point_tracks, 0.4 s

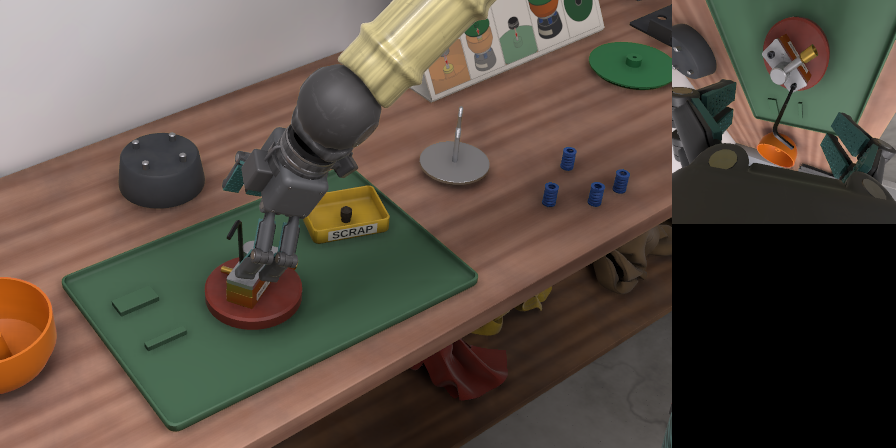R -103 10 1271, -46 56 68, 17 81 -55, 112. Camera 957, 3 -77 -63
0: (291.4, 170.3, 1.189)
1: (239.9, 186.7, 1.308)
2: (254.5, 278.6, 1.234)

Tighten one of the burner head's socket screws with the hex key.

0: (263.5, 154.4, 1.175)
1: (209.5, 187.6, 1.288)
2: (272.0, 266.4, 1.233)
